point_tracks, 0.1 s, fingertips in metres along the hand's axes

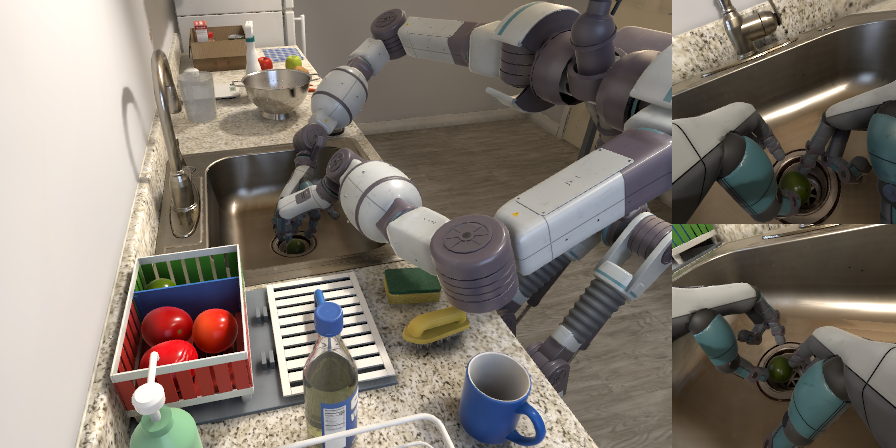R -68 5 1270, 47 88 -4, -87 45 -20, 85, tips 22 -14 152, 22 130 153, 8 54 93. L -108 25 1211, -10 69 72, 97 -9 22, 31, tips 21 -22 153, 21 -93 155, 9 -55 93. Base. Camera 1496, -1 -83 -55
0: (289.8, 186.2, 1.275)
1: (326.8, 216.1, 1.281)
2: (293.0, 233.4, 1.259)
3 thumb: (0.022, -0.014, 0.152)
4 index: (0.022, 0.130, 0.153)
5 middle: (0.008, 0.054, 0.093)
10: (295.5, 199.4, 1.124)
11: (303.3, 231.7, 1.216)
12: (283.9, 233.5, 1.205)
13 thumb: (0.021, -0.022, 0.153)
14 index: (0.021, -0.093, 0.155)
15 middle: (0.009, -0.055, 0.093)
base: (0.000, 0.000, 0.000)

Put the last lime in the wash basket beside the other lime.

0: (289.8, 187.9, 1.274)
1: (327.4, 217.1, 1.278)
2: (294.5, 234.8, 1.254)
3 thumb: (0.022, -0.013, 0.152)
4 index: (0.026, 0.126, 0.154)
10: (295.8, 201.7, 1.128)
11: (303.5, 233.7, 1.221)
12: (284.1, 235.5, 1.209)
15 middle: (0.009, -0.055, 0.092)
